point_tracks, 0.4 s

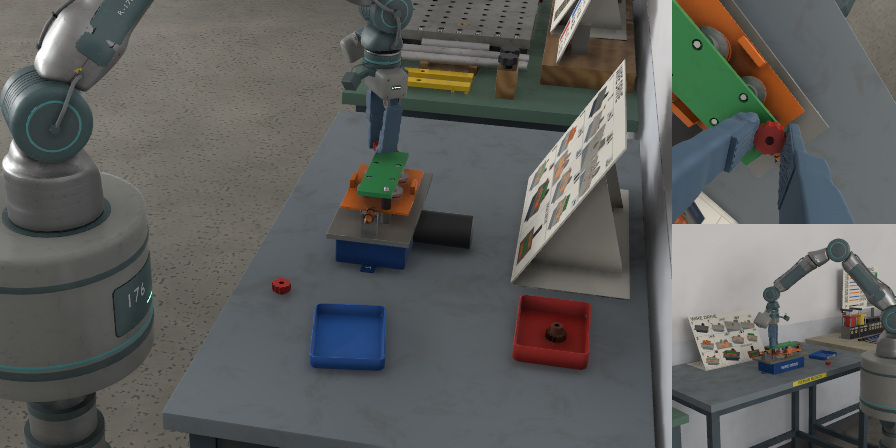R 76 -147 2006, -3 89 46, -38 -43 82, 26. Base. Camera 941, 2 -89 -46
0: (380.5, 77.6, 1.951)
1: (382.6, 145.9, 1.988)
2: (372.0, 136.3, 2.025)
base: (0.000, 0.000, 0.000)

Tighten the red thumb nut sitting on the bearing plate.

0: (387.8, 78.0, 1.949)
1: (382.1, 143.3, 1.997)
2: (388.0, 139.7, 2.012)
